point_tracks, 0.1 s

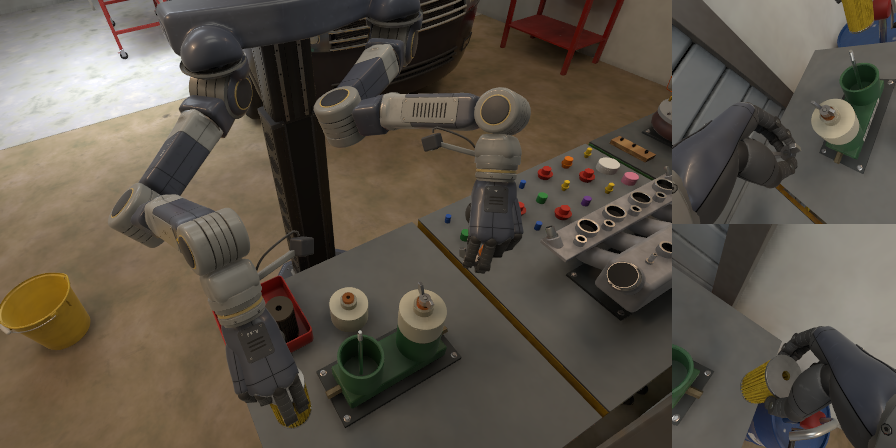R -72 230 559, 6 70 72, 45 62 -64, 50, tips 15 12 124, 24 78 125, 6 78 125, -10 41 57, -21 41 52. L 232 56 672, 6 70 71, 16 -71 68, 11, tips 15 -33 124, 24 -58 125, 6 -59 125, -10 -43 56, -22 -41 51. Base. Camera 1622, -6 -70 -72
0: (269.2, 345.5, 0.473)
1: (275.4, 364.7, 0.581)
2: (293.7, 409.0, 0.536)
3: (0.015, 0.012, 0.124)
4: (0.024, 0.078, 0.125)
5: (0.006, 0.078, 0.125)
6: (-0.010, 0.041, 0.057)
7: (-0.021, 0.041, 0.052)
10: (486.8, 204.2, 0.586)
11: (471.0, 248.9, 0.682)
12: (472.4, 263.1, 0.661)
13: (0.015, -0.033, 0.124)
14: (0.024, -0.058, 0.125)
15: (0.006, -0.059, 0.125)
16: (-0.010, -0.043, 0.056)
17: (-0.022, -0.041, 0.051)
base: (0.000, 0.000, 0.000)

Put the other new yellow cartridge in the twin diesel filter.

0: (276.9, 316.5, 0.451)
1: (283.7, 346.4, 0.554)
2: (299.5, 381.0, 0.519)
3: (0.016, 0.030, 0.122)
4: (0.023, 0.068, 0.124)
5: (0.006, 0.070, 0.124)
6: (-0.011, 0.042, 0.056)
10: (487.0, 203.9, 0.586)
11: (471.4, 251.3, 0.678)
12: (472.3, 260.3, 0.665)
13: (0.016, -0.042, 0.121)
14: (0.023, -0.054, 0.124)
15: (0.006, -0.053, 0.123)
16: (-0.010, -0.042, 0.056)
